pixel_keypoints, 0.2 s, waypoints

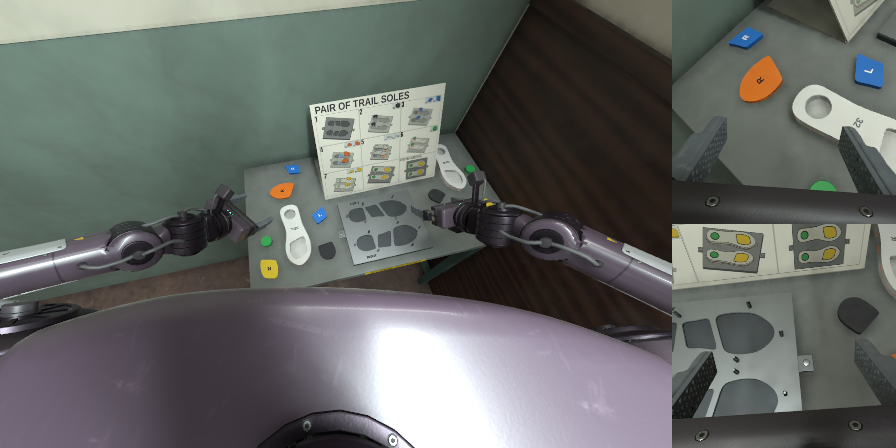R 277 -53 627, -16 -27 95, 97 -20 10, 110. L -223 -40 619, 31 -29 90, 76 65 -5, 89. Base. Camera 1534, 0 -45 -89

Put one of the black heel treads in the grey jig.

R636461583590465564612449570 L428486561456478566428464554 B500500500
